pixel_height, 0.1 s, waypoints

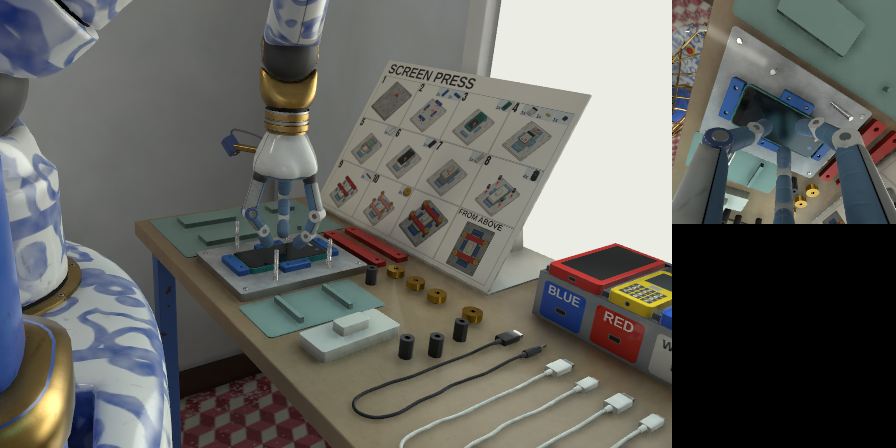R -56 312 786, 0 100 1, 83 0 56, 32, tips 0 -24 147, 21 12 147, -21 12 147. Base. Camera 359, 2 35 94, 100 -6 0

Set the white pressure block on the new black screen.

R291223074500500500501t500500499i500500500m500501500 B499501500
